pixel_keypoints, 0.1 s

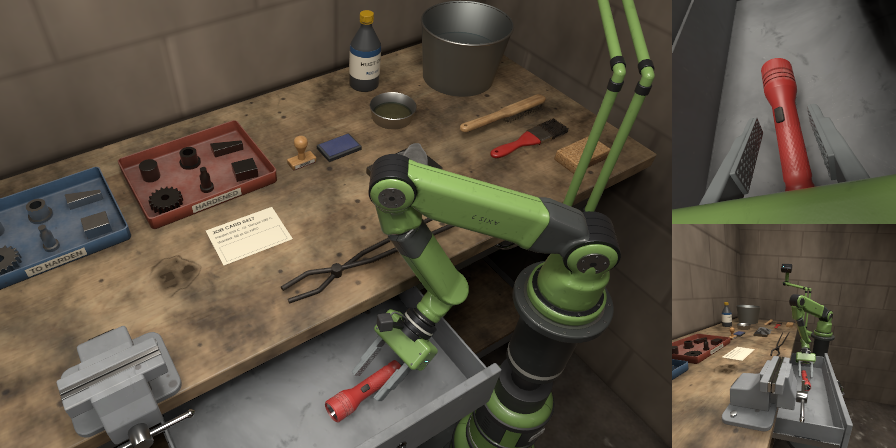R 59 301 1087, -61 78 14, -60 -58 55, 54. Camera 1772, 0 -69 -72

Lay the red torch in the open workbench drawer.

R565657473539754471511707475
